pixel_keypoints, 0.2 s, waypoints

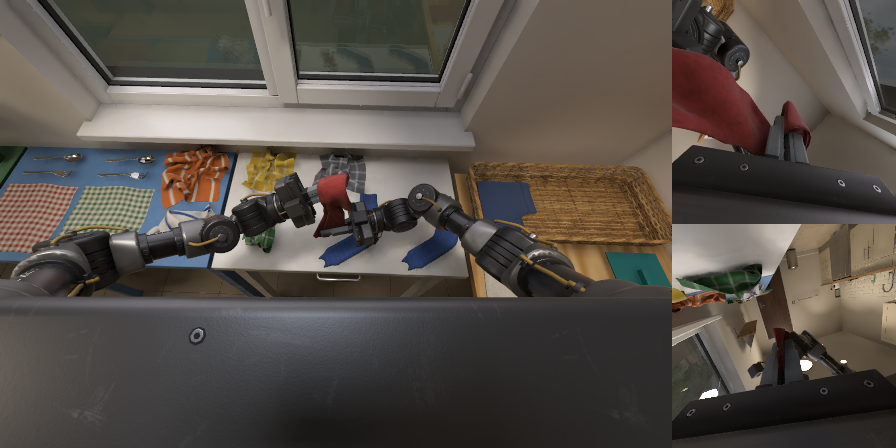R -30 18 724, -98 19 -3, 19 88 -43, 4. L 2 -81 586, 93 -31 -20, -37 -78 -50, 4. Base. Head 0 64. Camera 1604, 0 -43 -90

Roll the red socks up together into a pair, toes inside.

R532495500487500503490517498 L450470502498435505502454503 B500500500
